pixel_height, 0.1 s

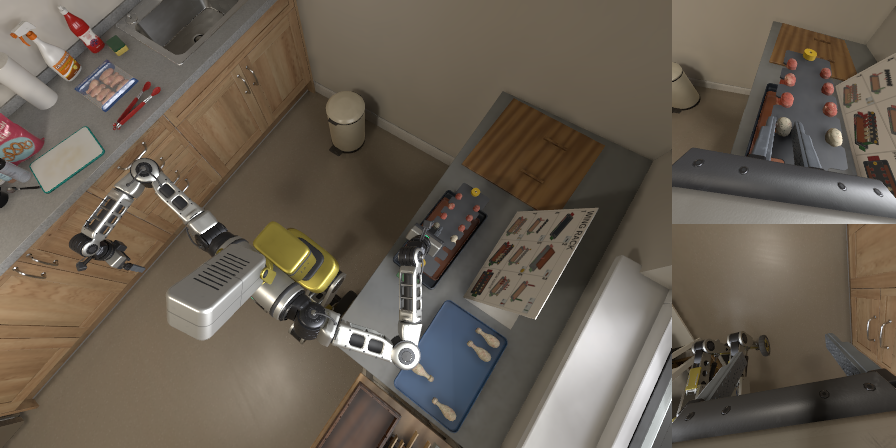R -865 1103 263, 0 100 0, -78 0 63, 110. L 252 1116 360, 53 56 63, 77 0 -64, 24. Base. Camera 1281, -9 94 32, 100 9 0

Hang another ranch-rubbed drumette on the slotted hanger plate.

R130258178 L434226165500500500515 B500500500
